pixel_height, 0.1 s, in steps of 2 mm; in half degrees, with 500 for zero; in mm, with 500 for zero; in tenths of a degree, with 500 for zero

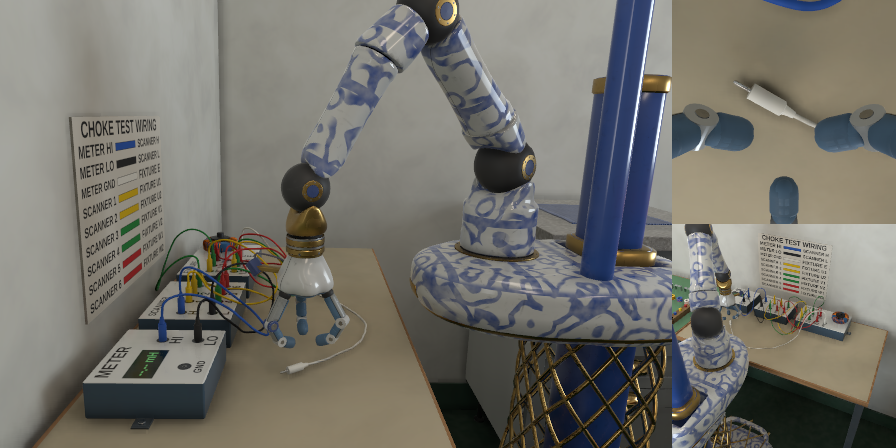R -40 360 763, 1 100 2, 77 -2 64, 39, tips 0 -28 133, 24 14 132, -24 14 132. Base. Camera 1210, 1 21 98, 100 -3 0

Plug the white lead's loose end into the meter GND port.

R301343423500500500503t500497500i500500500m501500500 B500500500
